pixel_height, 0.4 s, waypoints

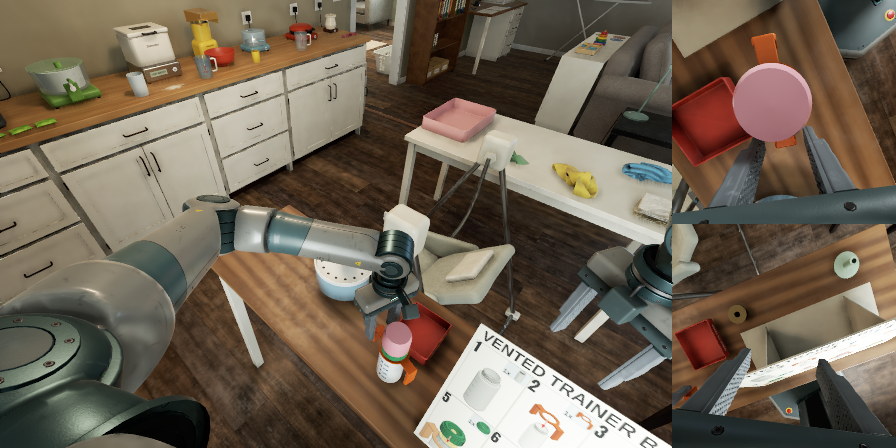R 380 480 233, 0 100 0, 29 0 -96, 82. L 103 693 392, 0 100 0, -89 0 -46, 48. Base. Camera 807, 0 68 74, 100 0 0

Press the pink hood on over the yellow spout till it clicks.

R583350328500500500500 L380327115500502500470 B500500500
